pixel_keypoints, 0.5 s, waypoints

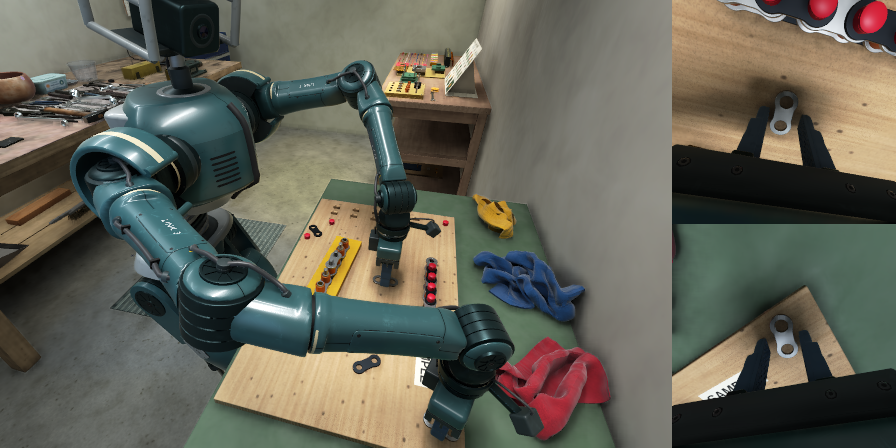R 168 302 528, -1 81 59, -57 48 -67, 35. L 115 116 782, -1 81 59, -23 57 -79, 35. Base. Camera 1444, 1 -81 -59

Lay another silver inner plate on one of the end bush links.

R624727503612767502600813502 L554514504547587503550563503 B499500500
